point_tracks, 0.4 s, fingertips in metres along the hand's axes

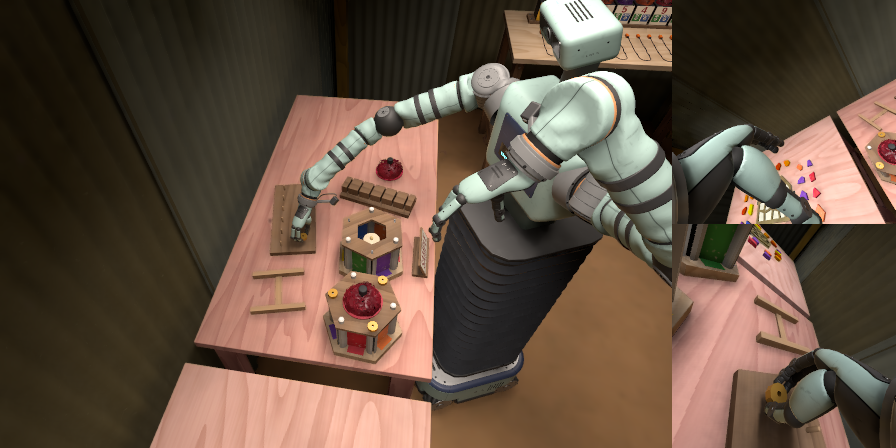R -110 39 1398, 3 65 76, -61 61 -50, 20, tips 13 23 104, 20 55 105, 5 55 105. L 188 -1 599, 3 65 76, 97 -20 14, 81, tips 13 10 103, 18 -89 104, 3 -90 105. Base. Camera 1987, -3 -65 -76
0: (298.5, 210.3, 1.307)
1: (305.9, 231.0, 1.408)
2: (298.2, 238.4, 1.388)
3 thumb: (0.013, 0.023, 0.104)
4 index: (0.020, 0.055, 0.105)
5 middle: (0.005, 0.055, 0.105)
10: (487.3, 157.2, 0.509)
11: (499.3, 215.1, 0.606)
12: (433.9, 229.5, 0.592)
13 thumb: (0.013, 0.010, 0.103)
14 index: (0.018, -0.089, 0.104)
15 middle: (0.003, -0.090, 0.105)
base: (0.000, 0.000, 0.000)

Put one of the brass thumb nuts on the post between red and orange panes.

0: (305.6, 193.3, 1.249)
1: (310.8, 217.4, 1.346)
2: (307.2, 222.8, 1.332)
3 thumb: (0.014, 0.034, 0.102)
4 index: (0.019, 0.049, 0.103)
5 middle: (0.005, 0.050, 0.103)
10: (487.3, 156.6, 0.509)
11: (499.3, 214.6, 0.606)
12: (434.0, 229.0, 0.593)
